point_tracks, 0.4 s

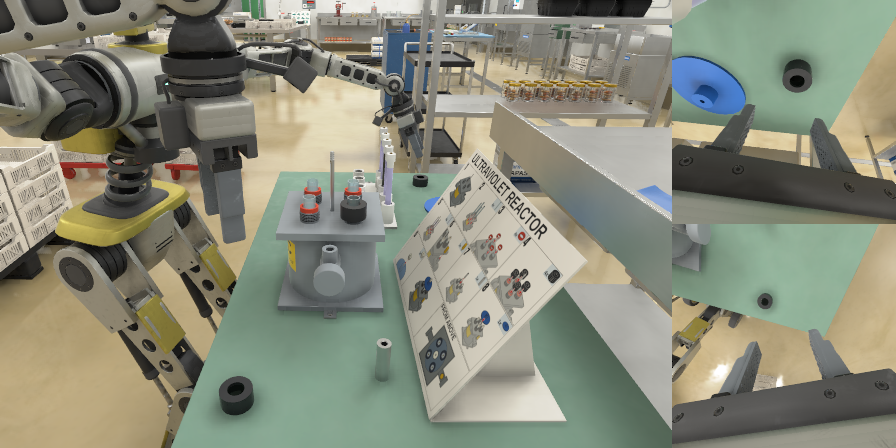R -113 -9 438, -1 89 46, 47 41 -78, 58. L 254 -228 1336, 42 85 33, 20 -44 88, 67. Base. Camera 523, 1 -89 -45
0: (207.2, 91.1, 0.383)
1: (212.7, 199.9, 0.468)
2: (233.8, 230.3, 0.407)
10: (403.8, 112.0, 1.296)
11: (418.6, 144.5, 1.374)
12: (417.7, 152.7, 1.298)
base: (0.000, 0.000, 0.000)

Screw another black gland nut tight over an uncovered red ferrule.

0: (207.5, 91.1, 0.383)
1: (212.9, 199.9, 0.468)
2: (234.0, 230.2, 0.408)
10: (403.5, 130.5, 1.340)
11: (421.4, 160.4, 1.410)
12: (418.2, 169.3, 1.336)
